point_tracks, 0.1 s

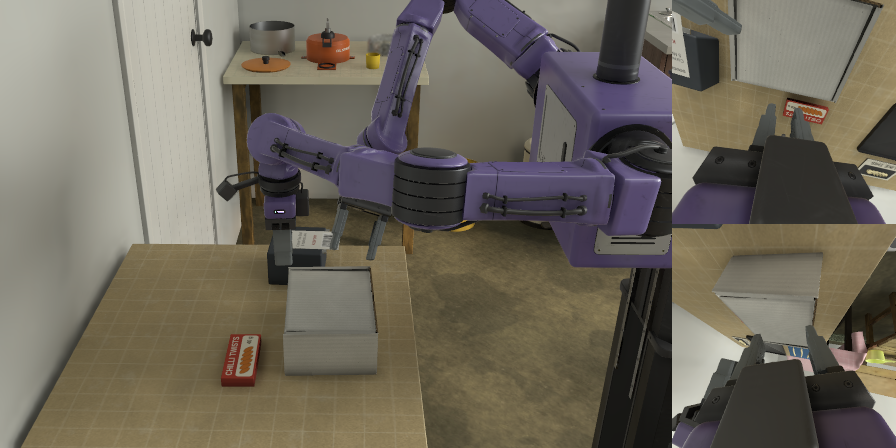R 31 45 1395, -26 96 -14, 95 28 15, 60. L -89 49 1299, 1 86 51, 3 51 -86, 24. Base. Camera 816, 0 -89 -46
0: (368.9, 185.3, 1.412)
1: (331.5, 241.3, 1.389)
2: (372.7, 253.4, 1.401)
10: (279.2, 189.4, 1.238)
11: (282.4, 258.7, 1.279)
12: (283.2, 244.6, 1.318)
base: (0.000, 0.000, 0.000)

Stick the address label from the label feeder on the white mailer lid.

0: (379.5, 182.2, 1.469)
1: (333.2, 224.2, 1.431)
2: (367.3, 246.1, 1.451)
10: (277.9, 184.0, 1.247)
11: (279.9, 254.5, 1.281)
12: (281.3, 242.0, 1.321)
base: (0.000, 0.000, 0.001)
